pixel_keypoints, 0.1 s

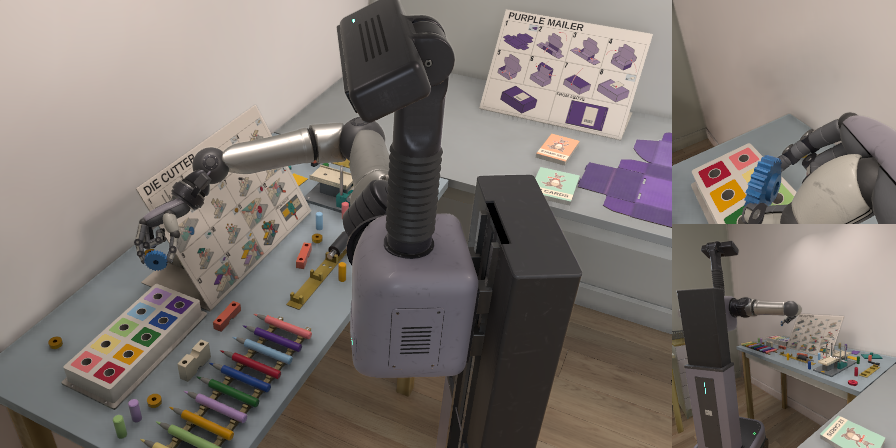R -329 61 1311, 3 98 -21, -100 3 -3, 20, tips 14 17 105, 14 61 105, 5 38 52, -8 36 47. Base. Camera 1007, 0 -81 -59

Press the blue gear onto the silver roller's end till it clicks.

R322453500328547500314547500t502521495i502479494m500500500r500500500 B475461467
